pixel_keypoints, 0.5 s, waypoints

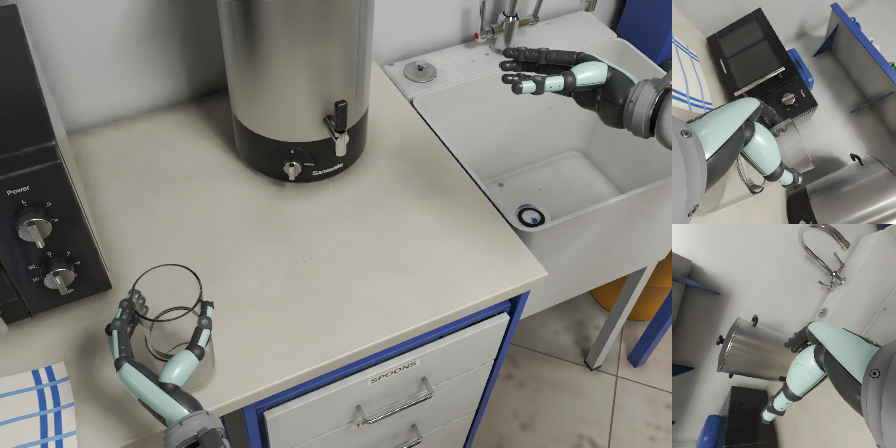R 213 -179 816, -99 -7 10, 12 -49 86, 96, tips 15 -12 123, 21 106 124, 4 106 125, -13 107 122. L -195 96 803, 14 -86 50, 99 12 -7, 69, tips 15 -3 124, 21 -87 125, 4 -86 125, -12 -85 121. Camera 822, 1 -65 -76

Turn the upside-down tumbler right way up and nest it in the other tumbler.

R783279500684295500674251500 L305781510365635508303623506t501465496i500521498m500510498r501506499
